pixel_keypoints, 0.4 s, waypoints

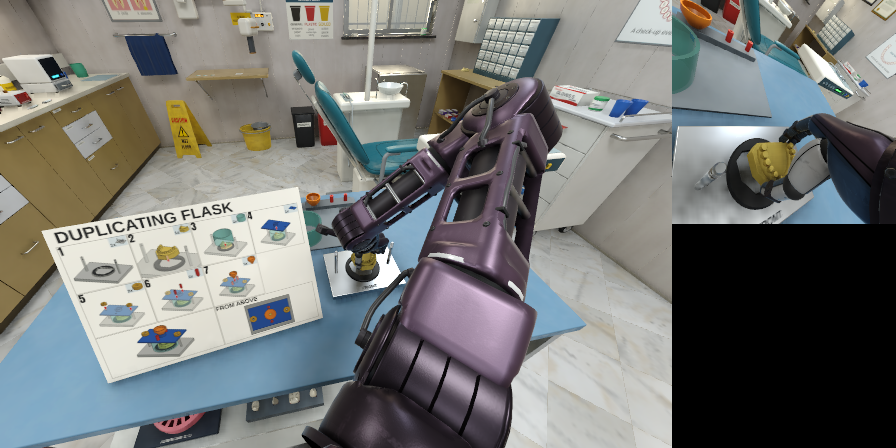R 76 83 613, 1 75 66, 56 -55 62, 55, tips 13 6 105, 20 72 106, 5 76 105, -9 36 47, -18 35 43. Base. Head -57 41. Camera 529, 0 -75 -66

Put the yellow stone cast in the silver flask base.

R532498509522562517532539502t501522497i499492500m501486498r501499500l501499501 B500500501
